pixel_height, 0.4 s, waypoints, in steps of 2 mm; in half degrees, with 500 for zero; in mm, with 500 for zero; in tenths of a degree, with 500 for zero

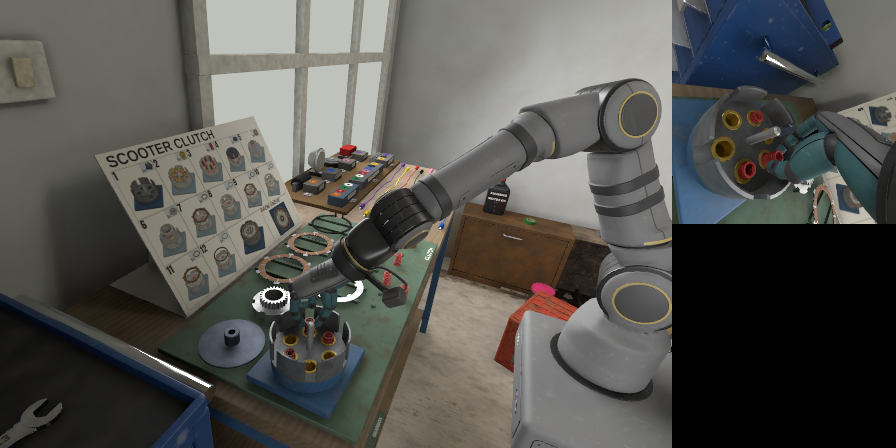R -11 389 439, -2 99 16, -100 -1 -7, 4, tips 13 27 104, 13 51 106, 5 37 54. Base. Camera 1279, 3 45 89, 100 -7 0

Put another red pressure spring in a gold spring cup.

R309323442500500500497t500500500i500499500m500500500 B500500500
